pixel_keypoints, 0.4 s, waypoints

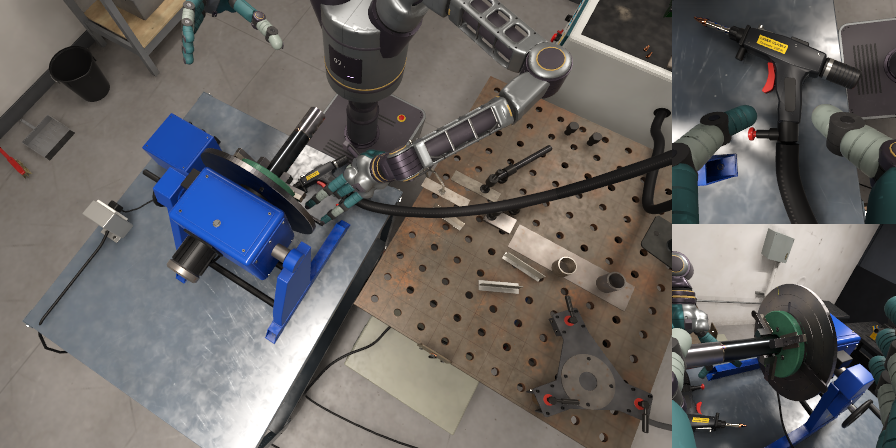R -270 -476 1069, 35 90 -24, -88 23 -42, 202, tips 0 -119 232, 37 116 235, 0 116 235, -37 116 235. L 28 -157 1397, -44 1 90, 60 -74 31, 60, tips 0 46 232, 37 -162 208, 0 -43 234, -37 -162 208. Camera 2332, -4 -32 -95

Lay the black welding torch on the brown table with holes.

R384177502437227502354232502 L519439573511431568496457567t500499500i500498498m500500500r500498498
